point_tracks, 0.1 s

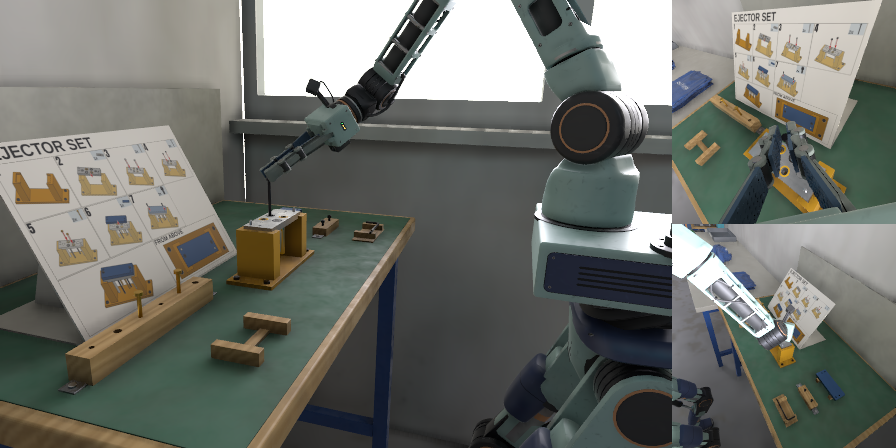R -121 -104 966, -74 63 -25, -49 -24 84, 11. Base. Camera 346, 2 -96 -26
0: (318.8, 132.9, 0.995)
1: (275.4, 170.4, 0.953)
2: (269.3, 168.0, 0.979)
base: (0.000, 0.000, 0.000)

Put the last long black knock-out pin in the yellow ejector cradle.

0: (318.8, 143.6, 1.000)
1: (274.6, 180.9, 0.962)
2: (270.6, 179.2, 0.979)
